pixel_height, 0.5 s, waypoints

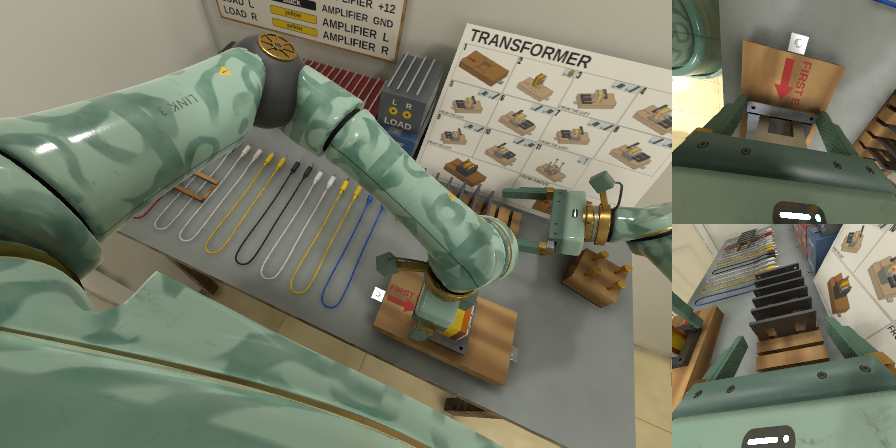R 325 511 318, -82 43 38, 42 0 91, 110. L 150 522 149, 0 100 0, 42 0 91, 95. Base. Head 25 60. Camera 575, 0 86 51, 100 0 0

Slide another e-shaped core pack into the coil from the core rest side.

R491216048 L427306048500500500490 B500500500 E501500
